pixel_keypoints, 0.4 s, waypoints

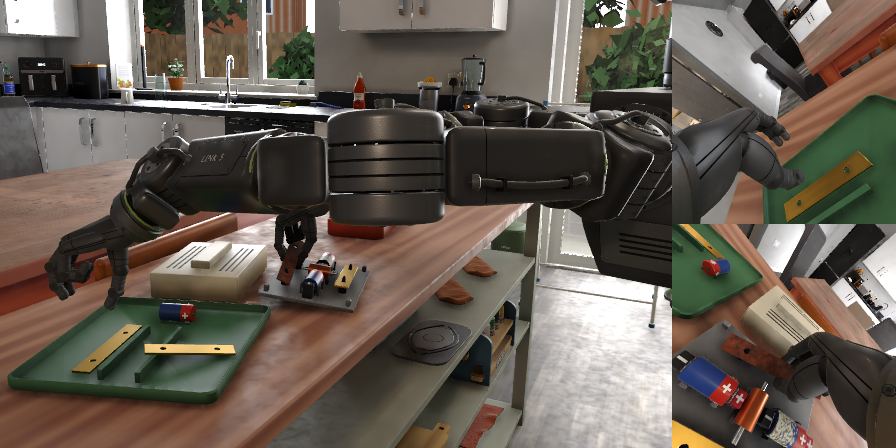R -65 59 1051, -1 97 24, -98 -6 19, 0, tips 12 34 102, 19 48 104, 5 41 100, -8 34 48, -18 34 43. L -301 86 791, -21 94 26, 97 24 -9, 43, tips 13 -12 105, 19 -67 105, 5 -67 105, -9 -34 56, -18 -32 50. Camera 346, 1 -97 -23

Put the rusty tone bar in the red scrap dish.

R460429496465539496453538496t504520491i499491497m500497499r499502498l500501499 L265465501279614501229594501t500500500i500500500m500500500r500500499l501500499
